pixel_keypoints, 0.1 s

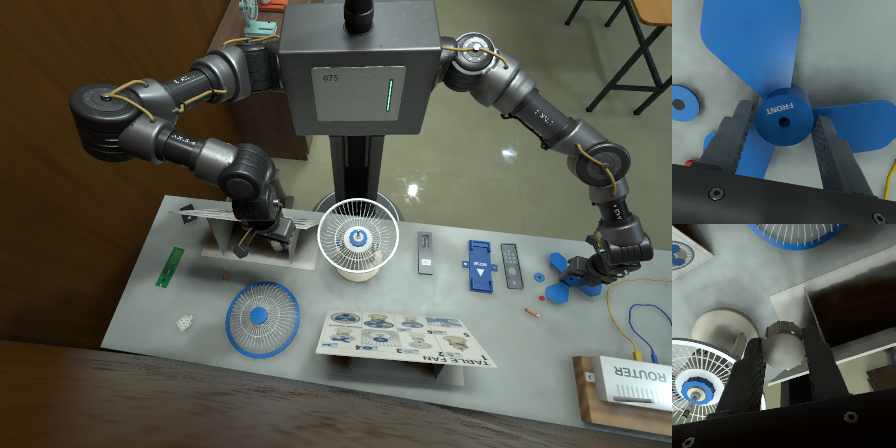R -149 47 833, 5 43 90, -95 -25 17, 31. L 762 178 1053, 5 43 90, 95 26 -18, 49. Base. Camera 1095, -5 -43 -90

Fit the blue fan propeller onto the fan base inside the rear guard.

R430496500444528503437524497 L758564499740583502727578497 B500500500
